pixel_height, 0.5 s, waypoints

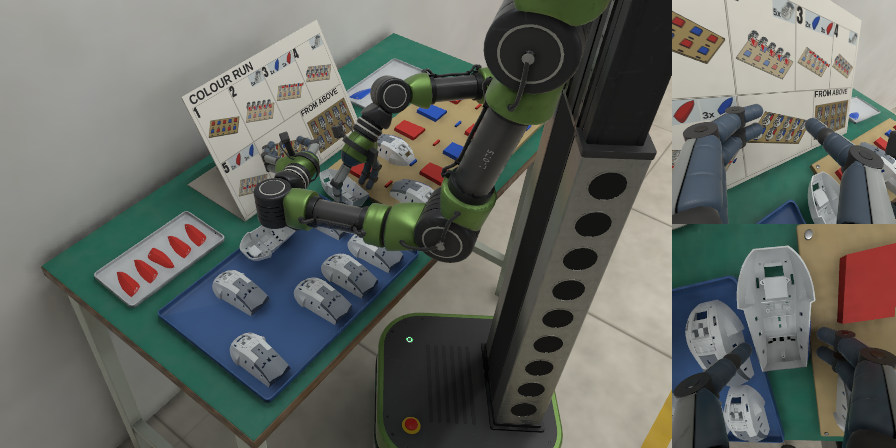R 37 1016 1134, -12 99 -3, 70 10 71, 72, tips 0 -45 146, 12 44 147, -12 44 147. L -107 923 1171, -25 25 93, 94 -18 30, 47, tips 0 33 146, 12 -31 147, -12 -31 146. Base. Camera 1050, 0 70 71, 100 0 0

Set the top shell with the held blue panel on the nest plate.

R351190029500500500490t500504500i500491500m500495500 L286145127500500500501t500499500i500500500m500499500 B500500500
